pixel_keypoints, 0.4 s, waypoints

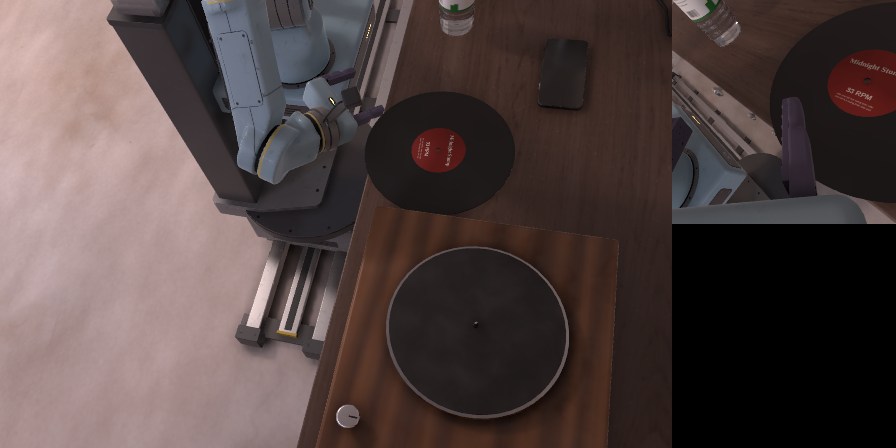R 60 -182 1002, 81 -38 44, 53 79 -31, 72. Camera 896, -15 -47 -87

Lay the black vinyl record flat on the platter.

R457367557521296494535378543
